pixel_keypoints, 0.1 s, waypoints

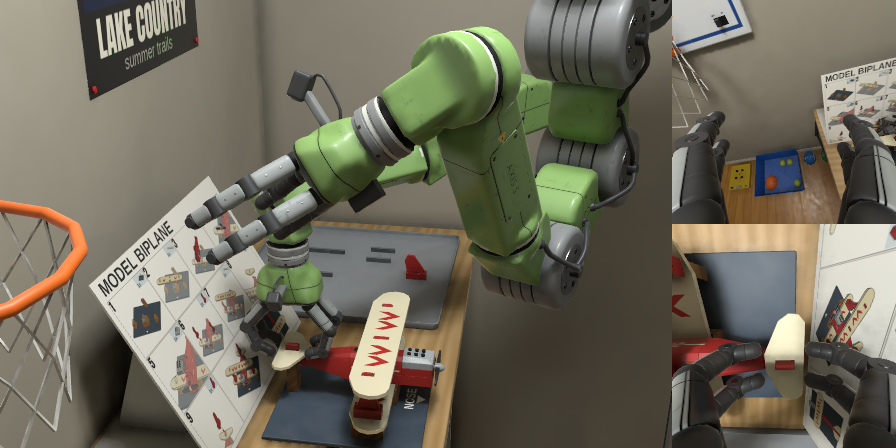R -63 189 1257, 3 93 37, -98 -4 18, 42, tips 19 -29 131, 18 29 130, -18 29 130, -18 -29 130. L -87 0 821, -79 51 34, 32 -13 94, 126, tips 18 74 147, 18 -74 147, -18 -74 147, -18 74 147. Base. Camera 715, -2 -93 -37

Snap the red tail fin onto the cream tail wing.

R454548492479661493435656493t500501500i500499500m500499500r500501500 L506401498438487499373516500 B500500500
